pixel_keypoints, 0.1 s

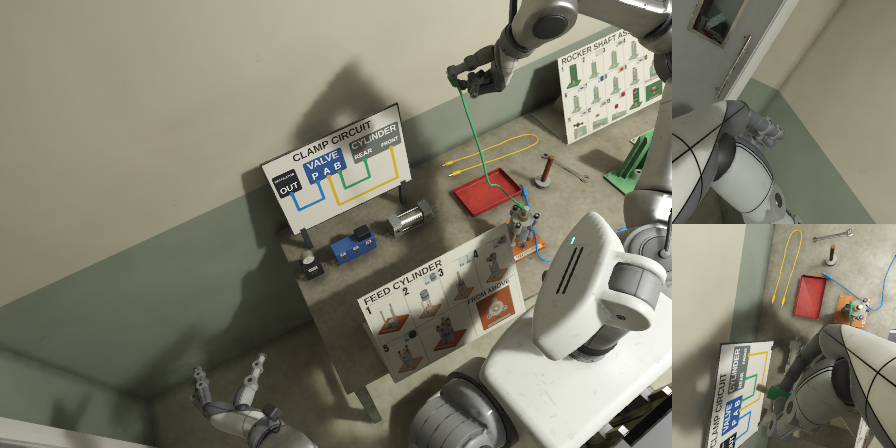R 244 -297 857, -79 17 59, 62 23 75, 0, tips 18 39 121, 20 62 123, 7 48 68, -11 47 60. L -204 274 787, -16 -57 81, 96 -29 -1, 104, tips 9 10 133, 25 -112 135, 6 -113 135, -11 -113 131. Base. Camera 1990, -17 -55 -82

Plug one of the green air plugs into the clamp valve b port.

R685225474621258474624266475t502520491i503480488m500499500r500499500 L390800500424697500363724500 B500500500
